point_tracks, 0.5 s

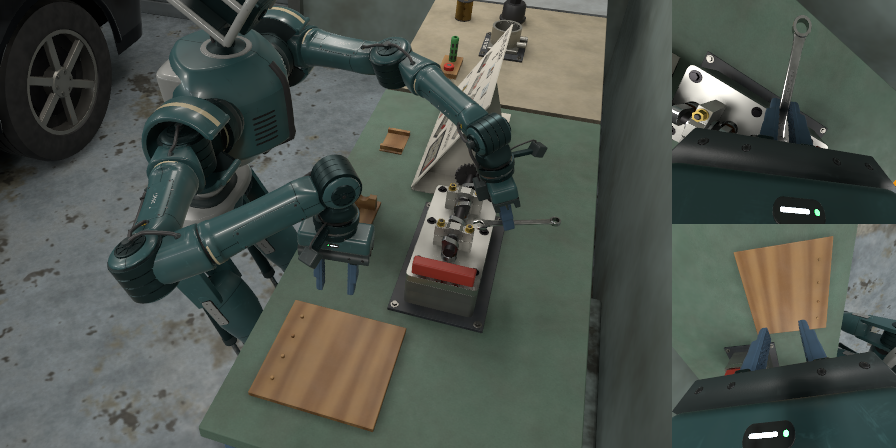R 0 97 1053, 0 75 66, -98 -15 17, 40. L 335 -8 1265, 32 72 62, 4 64 -77, 13. Base. Camera 1823, 0 -75 -66
0: (335.2, 227.4, 0.974)
1: (353.2, 285.3, 1.048)
2: (317.2, 279.3, 1.058)
10: (496.0, 172.0, 1.191)
11: (508.1, 224.6, 1.252)
12: (503.9, 213.8, 1.278)
base: (0.000, 0.000, 0.000)

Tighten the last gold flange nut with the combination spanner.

0: (335.1, 227.3, 0.974)
1: (353.2, 285.2, 1.048)
2: (317.1, 279.2, 1.058)
10: (495.3, 173.2, 1.193)
11: (506.4, 223.6, 1.259)
12: (504.0, 217.1, 1.274)
